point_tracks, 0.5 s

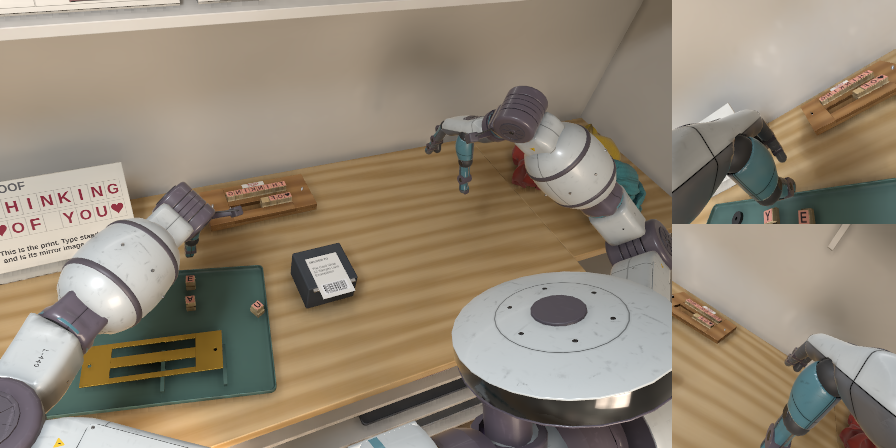R 260 -134 1240, -12 68 72, -39 -70 60, 119, tips 21 -14 152, 30 130 154, 6 130 155. L -334 40 1188, -13 67 73, 46 70 -55, 15, tips 21 -33 153, 23 -84 154, 9 -54 93. Base. Camera 1018, 12 -68 -72
0: (462.2, 123.1, 1.154)
1: (463.0, 185.0, 1.199)
2: (432.1, 146.8, 1.282)
3: (0.021, -0.014, 0.152)
4: (0.030, 0.130, 0.154)
5: (0.006, 0.130, 0.155)
10: (180.2, 203.5, 1.100)
11: (187.2, 246.6, 1.178)
12: (182.3, 235.2, 1.198)
13: (0.021, -0.033, 0.153)
14: (0.023, -0.084, 0.154)
15: (0.009, -0.054, 0.093)
base: (0.000, 0.000, 0.000)

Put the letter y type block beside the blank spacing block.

0: (462.1, 123.0, 1.154)
1: (463.0, 184.9, 1.199)
2: (432.1, 146.8, 1.282)
10: (145.7, 232.5, 1.063)
11: (155.8, 275.7, 1.140)
12: (151.3, 263.5, 1.160)
